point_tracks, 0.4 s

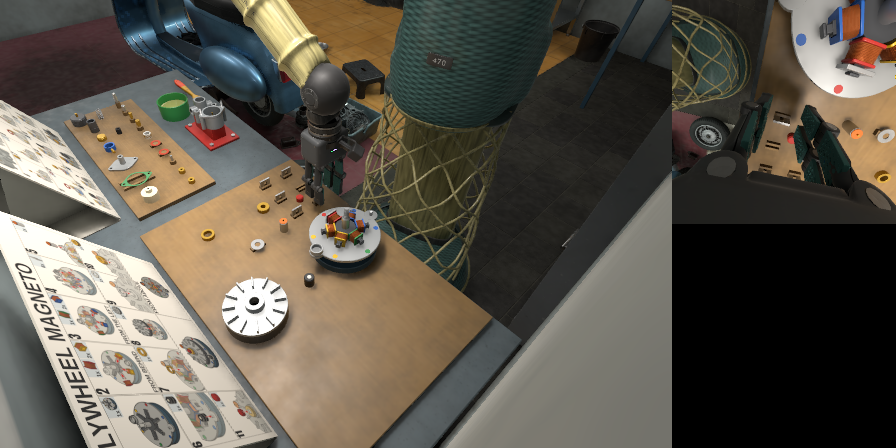R -26 -79 865, -3 67 74, -74 48 -47, 40. Base. Camera 655, 3 -67 -74
0: (323.6, 141.2, 0.777)
1: (333.3, 180.8, 0.880)
2: (312.4, 192.9, 0.851)
base: (0.000, 0.000, 0.000)

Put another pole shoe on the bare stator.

0: (322.9, 152.1, 0.794)
1: (332.5, 189.7, 0.897)
2: (312.1, 201.9, 0.869)
